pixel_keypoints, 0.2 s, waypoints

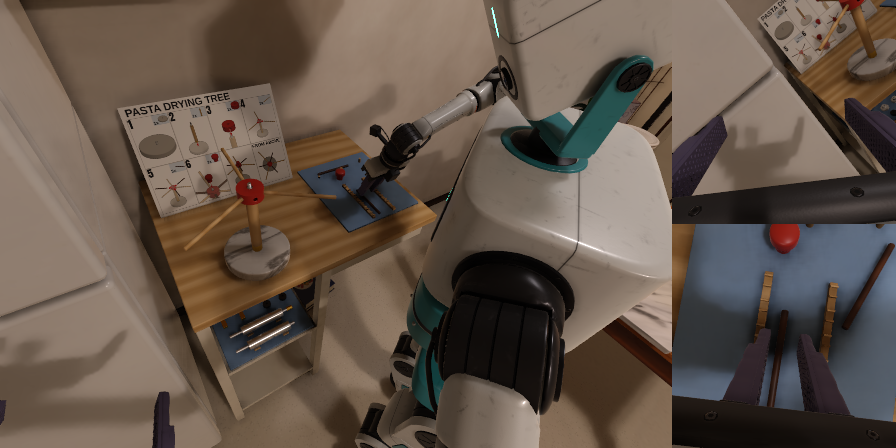R 99 -110 1050, -30 39 87, 83 -35 44, 30. L -255 193 339, -40 -42 82, 83 20 51, 128. Base. Camera 716, 9 -69 -72

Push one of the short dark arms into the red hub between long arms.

R545419504525451507534446501 L216916500
